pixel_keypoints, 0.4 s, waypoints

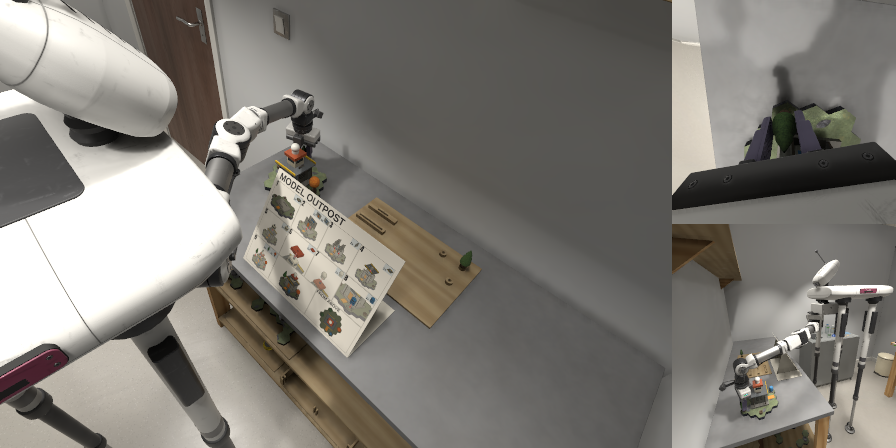R -116 -249 1402, -3 62 79, 91 34 -23, 30. Base. Camera 931, 7 -67 -74

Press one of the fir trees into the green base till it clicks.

R466356499460392500474400498
